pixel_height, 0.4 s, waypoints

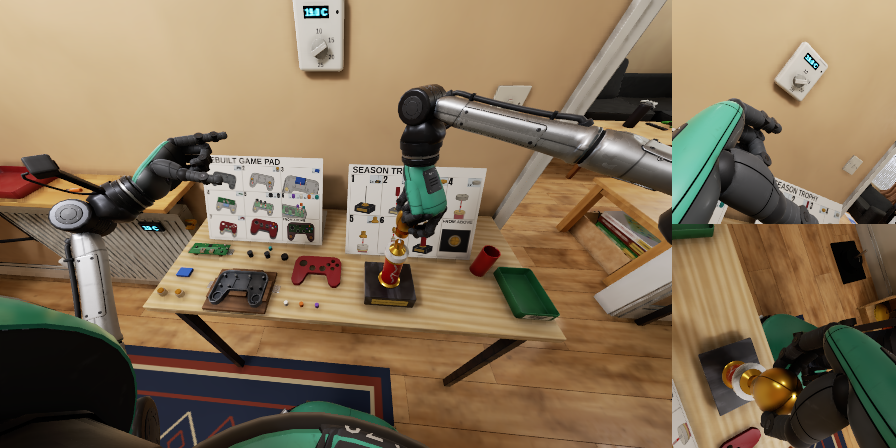R 153 329 354, -21 93 30, 49 37 -79, 40, tips 15 18 124, 24 74 126, 6 73 125, -10 43 56, -22 42 51. L -221 199 384, 99 4 16, 14 33 -93, 64, tips 15 7 124, 15 -100 125, 6 -43 75, -10 -40 66, -22 -39 60. Base. Camera 625, -1 70 71, 100 1 0

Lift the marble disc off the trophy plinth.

R440223292499563499486t500514497i499492499m501492498r501500500l501499501 L275180373487510529499t500500501i500500500m500499501r500500500l500500500 B500500500
